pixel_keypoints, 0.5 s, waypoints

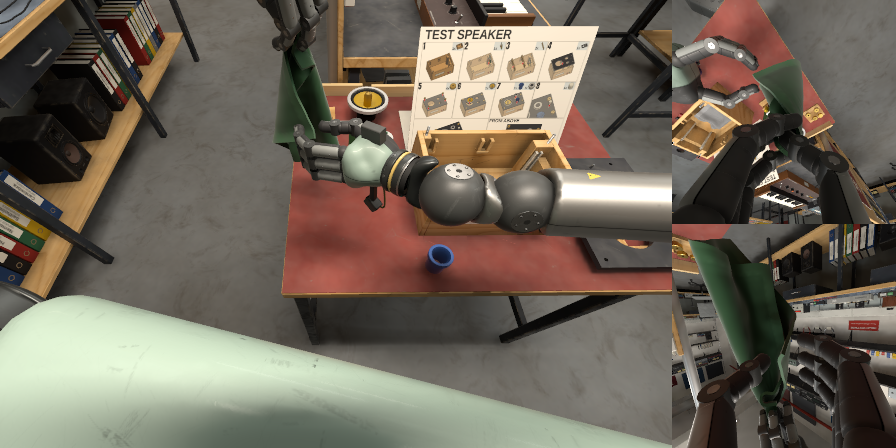R -31 -143 475, -74 -46 48, -66 64 -40, 31, tips 0 -25 145, 23 24 147, 0 24 147, -23 24 147. L -57 -258 397, 9 30 95, -75 -60 26, 0, tips 0 3 143, 23 10 141, 0 -12 149, -23 5 142. Base. Camera 1404, 0 -53 -85

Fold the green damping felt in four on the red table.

R529402518482350518459377514t500500500i500500500m500500500r500500500 L429097500t500484491i500500500m500518493r500500500 B500500500
